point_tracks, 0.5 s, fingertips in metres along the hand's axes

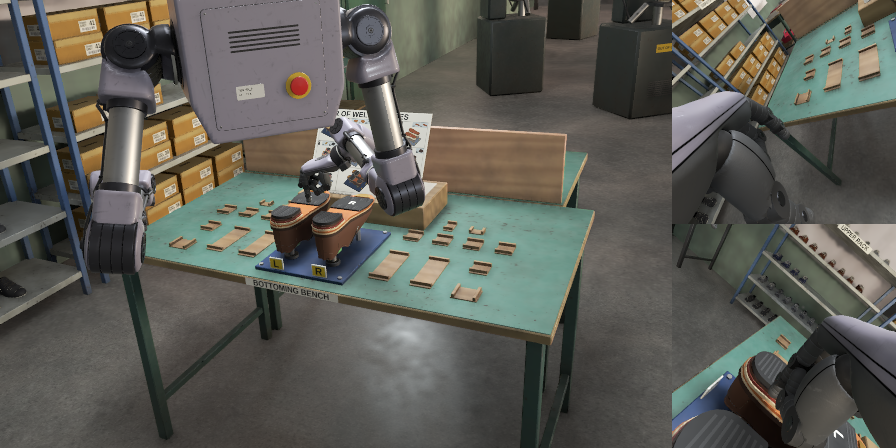R -73 -73 1771, -18 87 46, -94 -29 17, 0, tips 21 44 80, 20 46 124, 5 44 74, -11 40 66, -27 37 60. L -485 30 1561, 2 85 53, 14 52 -84, 52, tips 14 -1 124, 25 -92 126, 5 -44 74, -11 -40 66, -27 -38 59. Base. Camera 837, -7 -91 -40
0: (315.8, 157.1, 1.715)
1: (311.9, 197.7, 1.769)
2: (305.2, 195.7, 1.773)
3 thumb: (0.021, 0.044, 0.080)
4 index: (0.020, 0.046, 0.124)
5 middle: (0.005, 0.044, 0.074)
6 ring: (-0.011, 0.040, 0.066)
7 little: (-0.027, 0.037, 0.060)
10: (127.8, 192.7, 1.497)
11: (135.3, 243.5, 1.531)
12: (138.8, 227.7, 1.591)
13 thumb: (0.014, -0.001, 0.124)
14 index: (0.025, -0.092, 0.126)
15 middle: (0.005, -0.044, 0.074)
16 ring: (-0.011, -0.040, 0.066)
17 little: (-0.027, -0.038, 0.059)
base: (0.000, 0.000, 0.000)

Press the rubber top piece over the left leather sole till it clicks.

0: (288.8, 159.2, 1.760)
1: (285.4, 199.3, 1.809)
2: (278.5, 197.9, 1.809)
4 index: (0.021, 0.048, 0.125)
7 little: (-0.027, 0.037, 0.061)
10: (127.7, 192.8, 1.497)
11: (135.3, 243.5, 1.531)
12: (138.8, 227.7, 1.591)
13 thumb: (0.015, -0.001, 0.124)
14 index: (0.024, -0.091, 0.126)
